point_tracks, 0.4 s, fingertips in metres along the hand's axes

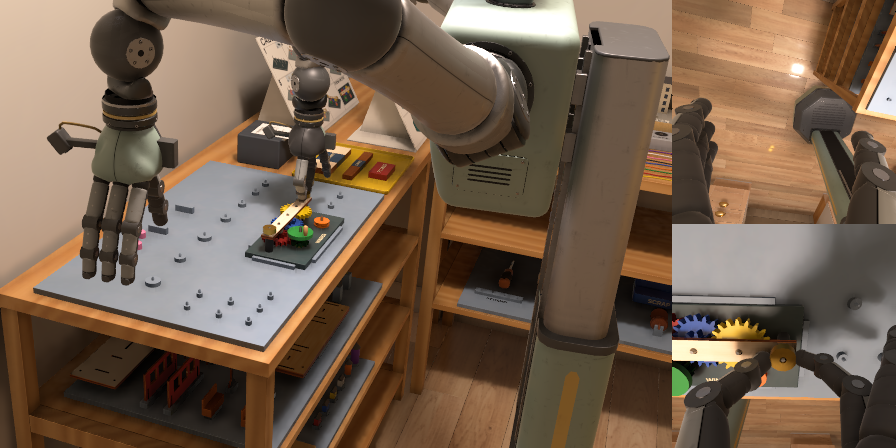R -64 -69 1822, -6 90 43, 24 -40 88, 19, tips 0 -20 144, 23 95 136, 0 17 145, -23 96 134. L -238 18 1042, -6 90 43, 21 -41 89, 126, tips 0 76 145, 23 -74 147, 0 -74 147, -23 -74 147. Base. Camera 806, 6 -90 -43
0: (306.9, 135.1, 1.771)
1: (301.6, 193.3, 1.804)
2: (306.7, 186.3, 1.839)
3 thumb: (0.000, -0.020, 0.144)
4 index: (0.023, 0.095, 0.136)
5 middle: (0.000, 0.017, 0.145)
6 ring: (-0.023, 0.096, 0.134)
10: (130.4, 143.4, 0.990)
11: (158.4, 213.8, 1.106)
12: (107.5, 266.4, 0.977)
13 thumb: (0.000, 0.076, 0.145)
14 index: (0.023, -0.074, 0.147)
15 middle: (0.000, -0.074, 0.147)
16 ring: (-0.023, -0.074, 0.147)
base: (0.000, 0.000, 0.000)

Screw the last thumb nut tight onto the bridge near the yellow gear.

0: (307.1, 134.7, 1.769)
1: (298.8, 190.1, 1.816)
2: (309.6, 188.8, 1.825)
3 thumb: (0.000, -0.011, 0.141)
4 index: (0.023, 0.089, 0.140)
5 middle: (0.000, 0.004, 0.141)
6 ring: (-0.023, 0.085, 0.141)
10: (130.4, 142.9, 0.990)
11: (158.4, 213.4, 1.106)
12: (107.6, 266.0, 0.976)
